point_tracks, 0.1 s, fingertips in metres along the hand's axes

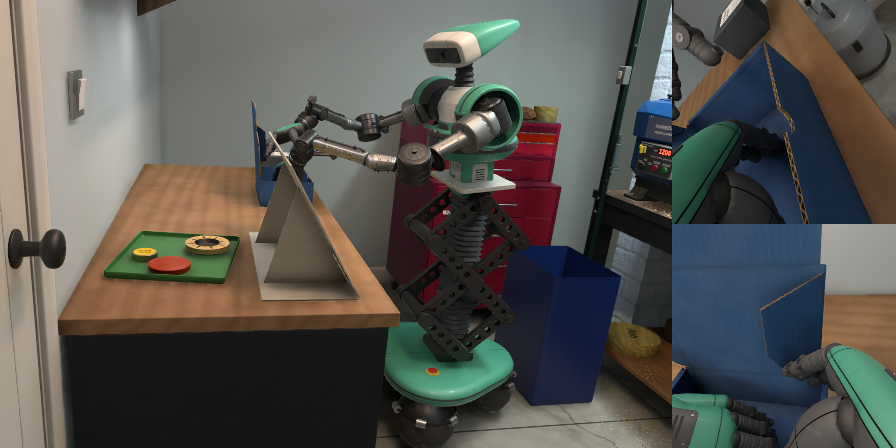R -175 -225 1891, -2 91 -41, -100 -6 -7, 96, tips 15 -12 123, 21 101 126, 4 107 125, -13 107 122, -28 104 102. L -150 -93 1850, -23 94 25, 32 32 -89, 96, tips 15 12 123, 21 -105 124, 4 -107 125, -12 -107 122, -28 -104 102. Base. Camera 1303, 8 -96 -28
0: (284.0, 123.9, 1.940)
1: (299.4, 155.9, 1.895)
2: (264.1, 153.5, 1.887)
3 thumb: (0.015, -0.012, 0.123)
4 index: (0.021, 0.101, 0.126)
5 middle: (0.004, 0.107, 0.125)
6 ring: (-0.013, 0.107, 0.122)
7 little: (-0.028, 0.104, 0.102)
10: (296.2, 158.1, 1.820)
11: (292.9, 199.2, 1.798)
12: (283.8, 189.4, 1.901)
13 thumb: (0.015, 0.012, 0.123)
14 index: (0.021, -0.105, 0.124)
15 middle: (0.004, -0.107, 0.125)
16 ring: (-0.012, -0.107, 0.122)
17 little: (-0.028, -0.104, 0.102)
base: (0.000, 0.000, 0.000)

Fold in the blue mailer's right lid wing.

0: (284.7, 123.1, 1.981)
1: (302.7, 154.1, 1.945)
2: (268.3, 152.7, 1.923)
4 index: (0.021, 0.108, 0.124)
5 middle: (0.004, 0.107, 0.126)
10: (295.6, 161.2, 1.824)
11: (292.9, 202.3, 1.801)
12: (283.9, 193.0, 1.905)
13 thumb: (0.018, 0.008, 0.124)
14 index: (0.021, -0.105, 0.125)
15 middle: (0.005, -0.108, 0.126)
17 little: (-0.028, -0.104, 0.103)
